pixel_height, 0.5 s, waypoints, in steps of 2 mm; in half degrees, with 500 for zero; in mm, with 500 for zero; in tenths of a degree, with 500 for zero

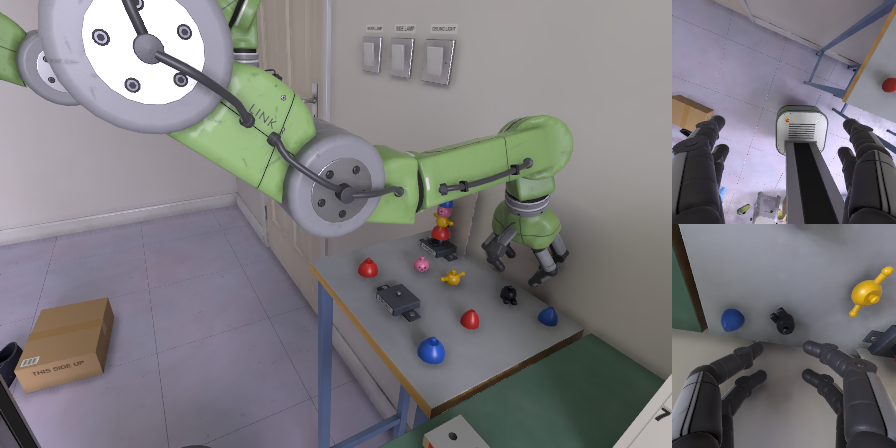R 336 358 547, 31 91 27, -66 0 75, 42, tips 18 -29 146, 18 29 146, -18 29 146, -18 -29 146. L -176 215 768, 0 100 0, 74 0 -68, 126, tips 18 74 147, 18 -74 147, -18 -74 147, -18 74 147. Base. Camera 1243, 1 46 89, 100 -2 0

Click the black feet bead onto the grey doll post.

R513282423500498500499t500500500i500500500m500500500r500500500 L249144514 B500500500
